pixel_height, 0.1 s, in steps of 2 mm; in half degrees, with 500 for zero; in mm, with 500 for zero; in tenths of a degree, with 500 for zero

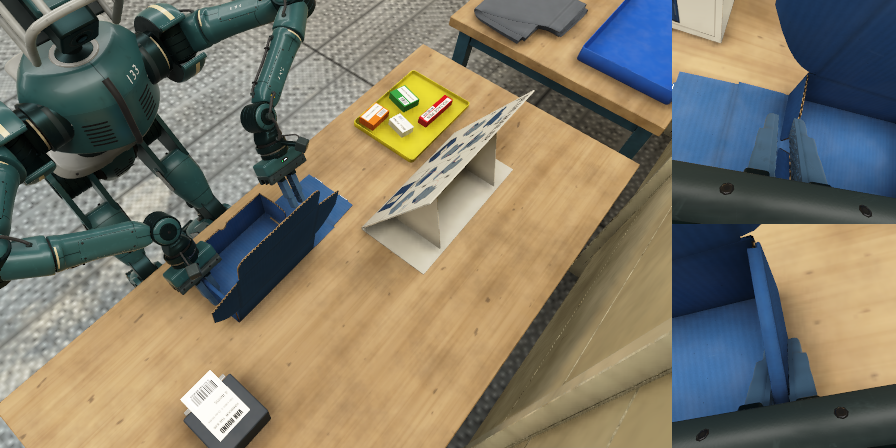R -239 1063 456, 42 84 -34, -64 1 -77, 9. L -64 982 666, 38 79 -48, -65 -14 -75, 13. Base. Camera 1873, 2 85 52, 100 -3 0

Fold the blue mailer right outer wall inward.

R215297403503500496499 L306188449495500509500 B500500500
